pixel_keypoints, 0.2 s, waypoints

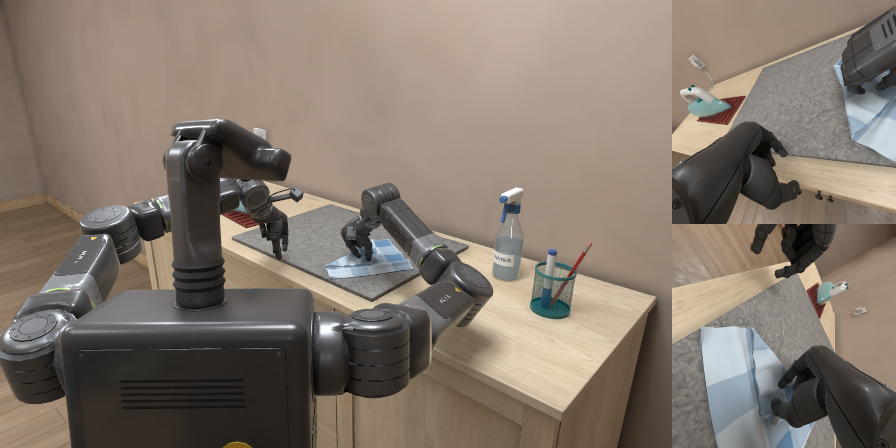R 68 83 1311, 27 78 57, -74 -21 64, 8, tips 14 29 124, 16 60 126, 6 43 74, -10 40 66, -21 39 60. L -139 67 1273, 12 94 32, -16 34 -93, 23, tips 15 -20 124, 15 -73 126, 6 -44 75, -10 -40 66, -21 -39 60. Camera 566, -2 -94 -35

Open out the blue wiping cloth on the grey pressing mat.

R513493502530549498520544503t500497500i500501500m499500500r500500501l501500500 L438471500443541503447534497t500500500i499499500m500500500r500500499l500500500
